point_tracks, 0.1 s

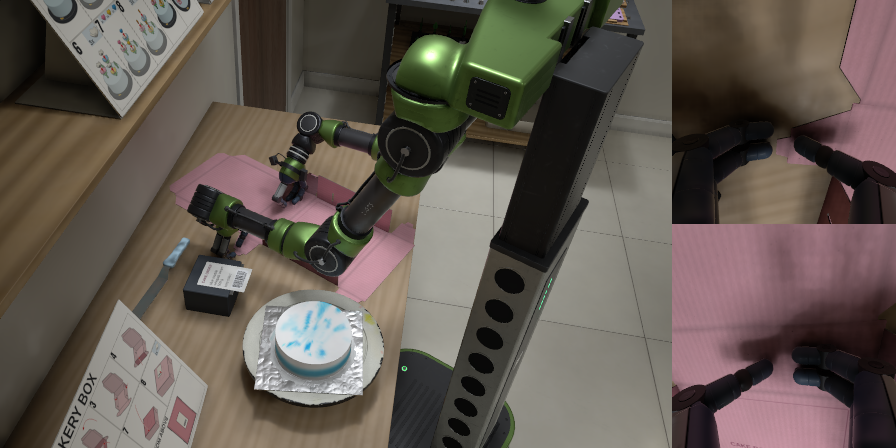R -139 -54 1853, -16 82 55, 55 -39 74, 18, tips 0 -19 129, 12 16 129, -12 16 128. L -268 72 1707, -3 71 70, 57 -56 60, 19, tips 0 18 128, 12 -18 130, -12 -18 131. Base. Camera 1221, 5 -74 -68
0: (291.8, 167.8, 1.787)
1: (282.6, 206.5, 1.839)
2: (290.6, 201.8, 1.867)
3: (0.000, -0.019, 0.129)
4: (0.012, 0.016, 0.129)
5: (-0.012, 0.016, 0.128)
10: (229.8, 217.4, 1.624)
11: (238.6, 245.7, 1.719)
12: (228.7, 254.5, 1.696)
13: (0.000, 0.018, 0.128)
14: (0.012, -0.018, 0.130)
15: (-0.012, -0.018, 0.131)
base: (0.000, 0.000, 0.000)

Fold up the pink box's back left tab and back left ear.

0: (292.3, 170.3, 1.794)
1: (282.6, 209.3, 1.842)
2: (291.2, 204.3, 1.873)
3: (0.000, -0.020, 0.129)
4: (0.012, 0.019, 0.132)
5: (-0.012, 0.021, 0.132)
10: (232.0, 216.9, 1.631)
11: (240.5, 244.9, 1.727)
12: (230.5, 253.8, 1.703)
13: (0.000, 0.019, 0.129)
14: (0.012, -0.019, 0.131)
